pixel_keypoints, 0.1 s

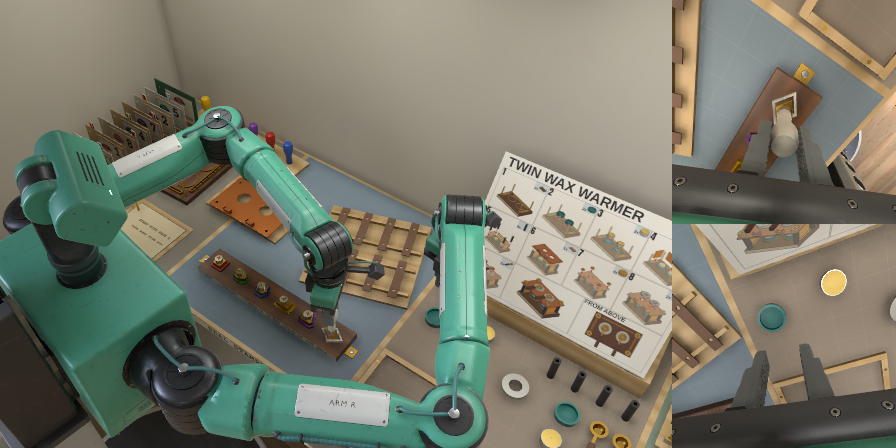R 228 126 1276, 1 68 73, 71 51 -49, 32. L -10 183 1290, 2 69 72, -25 70 -67, 25. Base. Camera 1166, -1 -68 -73

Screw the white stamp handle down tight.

R618533500601580500621602500 L492577500487647500501618502 B500500500
